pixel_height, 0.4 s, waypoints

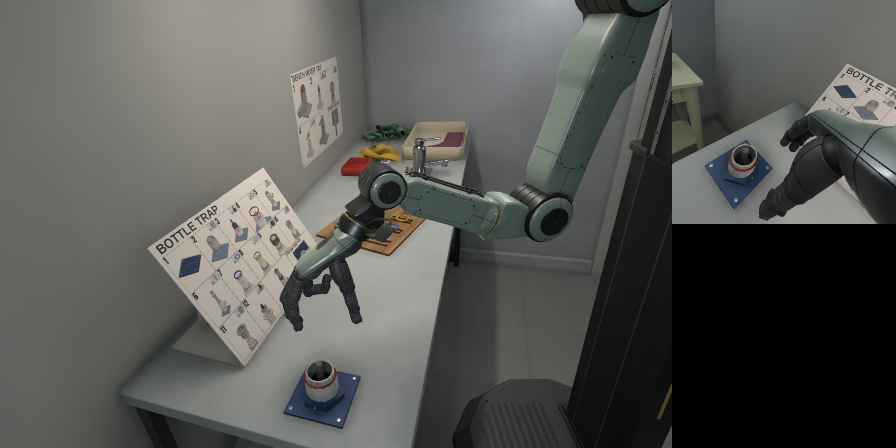R -67 496 578, 1 97 -23, -100 0 -2, 89, tips 19 1 151, 30 108 150, 8 110 150, -13 49 80. Base. Camera 617, -5 47 88, 100 10 0

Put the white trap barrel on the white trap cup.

R337281127504489500479t500509498i500489500m500486500r500500500
